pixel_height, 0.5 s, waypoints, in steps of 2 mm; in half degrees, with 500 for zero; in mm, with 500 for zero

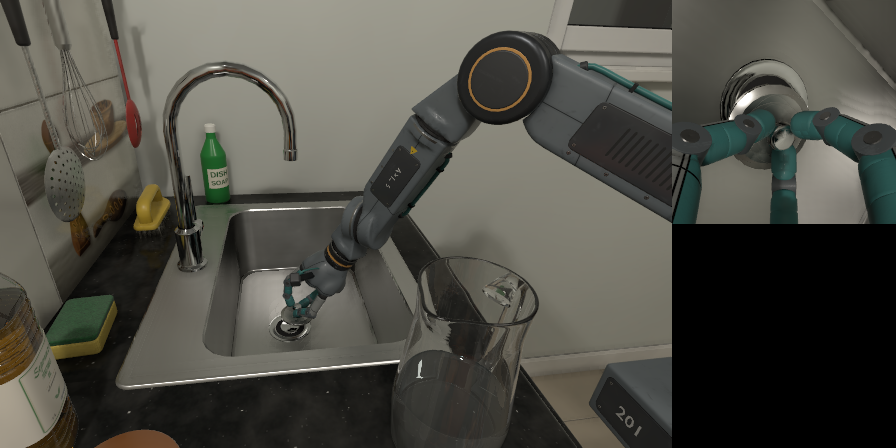R -64 511 632, -52 85 13, -20 -26 94, 15, tips 0 -16 146, 12 7 145, -15 9 147. Camera 1246, 1 45 89, 100 -3 0

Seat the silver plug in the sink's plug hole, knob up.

R289317348500500500486t499517491i481489488m521484486
